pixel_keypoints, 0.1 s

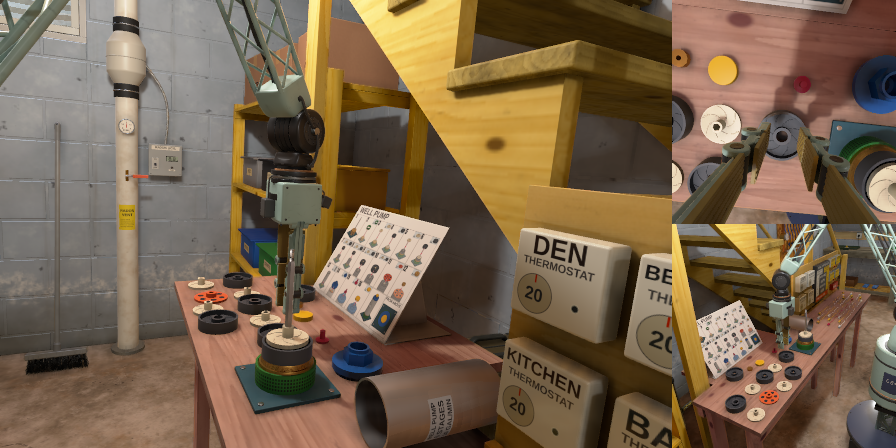R -100 153 880, -7 99 14, 40 16 -90, 39. Camera 386, 7 -99 -15

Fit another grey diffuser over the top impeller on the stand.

R453527498446605499455618499
